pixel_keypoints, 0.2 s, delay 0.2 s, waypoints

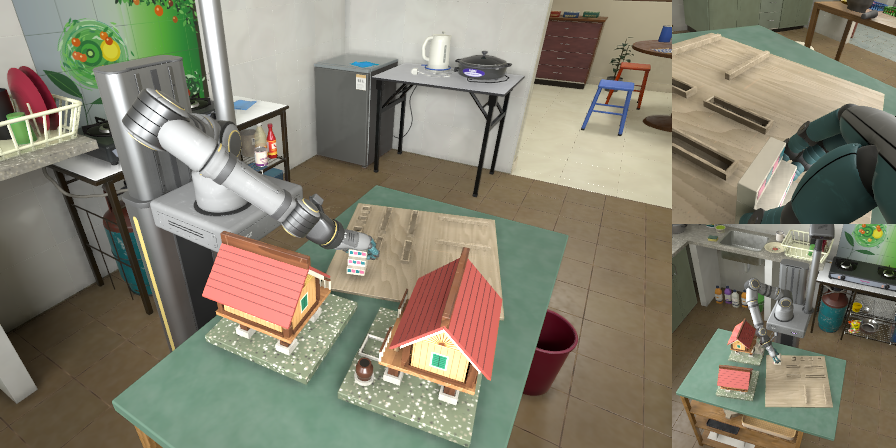R 56 66 1000, 11 42 90, 98 9 -17, 37, tips 14 12 105, 18 62 105, 3 61 105. Base. Camera 641, -1 -85 -52

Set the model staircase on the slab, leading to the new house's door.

R513502465515534467533541460t500517498i500491498m500493498 B500500500
